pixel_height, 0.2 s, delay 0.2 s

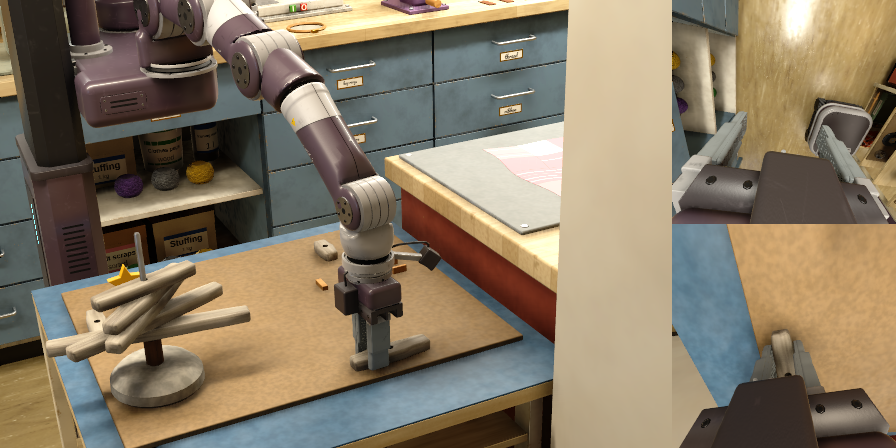R 13 712 1184, 0 100 -1, -46 1 89, 26. L -249 607 2409, 0 100 0, 39 0 -92, 94. Base. Camera 737, -2 40 92, 100 5 0

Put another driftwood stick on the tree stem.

R361325069500503500474 L248065130500500500500 B500500500
